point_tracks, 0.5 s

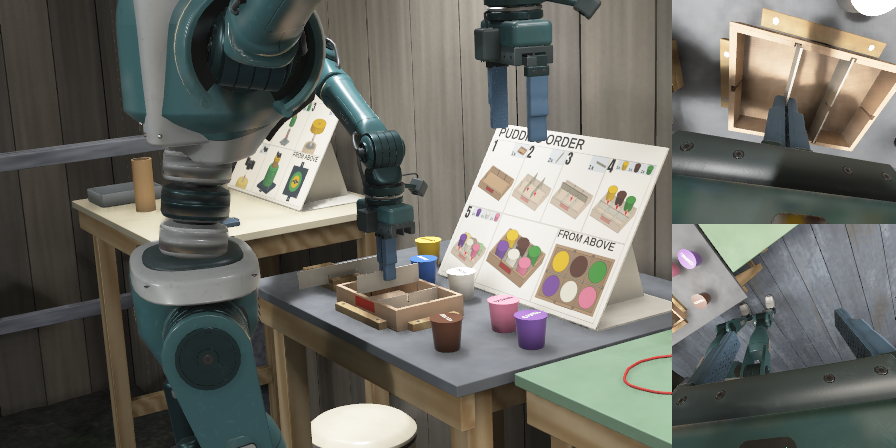R 212 -117 1311, 6 97 22, 21 21 -96, 110. L 87 81 1886, 6 97 22, 50 17 -85, 1. Base. Camera 1367, -6 -97 -22
0: (514.0, 19.1, 1.284)
1: (497.0, 116.6, 1.373)
2: (537.7, 130.2, 1.248)
10: (383.4, 201.6, 1.859)
11: (390.1, 272.6, 1.877)
12: (383.3, 270.0, 1.895)
base: (0.000, 0.000, 0.000)

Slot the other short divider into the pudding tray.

0: (514.0, 19.4, 1.284)
1: (497.0, 116.8, 1.373)
2: (537.7, 130.4, 1.248)
10: (383.6, 208.7, 1.862)
11: (390.2, 279.4, 1.880)
12: (383.8, 276.9, 1.897)
